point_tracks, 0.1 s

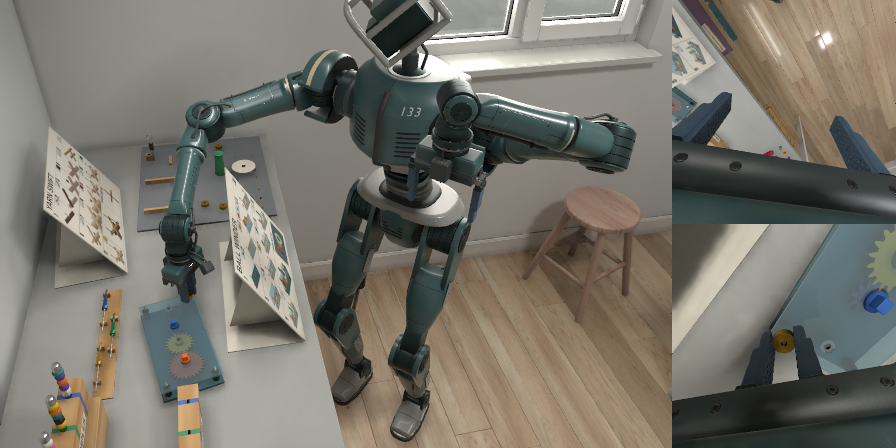R -366 173 1524, -2 78 63, -36 58 -73, 22. L 197 -37 1140, -2 78 63, 85 34 -41, 110. Base. Camera 1932, 2 -78 -63
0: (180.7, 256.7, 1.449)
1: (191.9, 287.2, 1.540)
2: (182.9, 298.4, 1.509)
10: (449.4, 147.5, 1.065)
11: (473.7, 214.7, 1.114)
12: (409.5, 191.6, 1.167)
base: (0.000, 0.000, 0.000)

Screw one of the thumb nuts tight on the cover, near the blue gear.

0: (180.3, 256.4, 1.449)
1: (192.4, 285.6, 1.543)
2: (181.5, 299.4, 1.505)
10: (449.2, 147.6, 1.065)
11: (473.6, 214.7, 1.114)
12: (409.4, 191.6, 1.167)
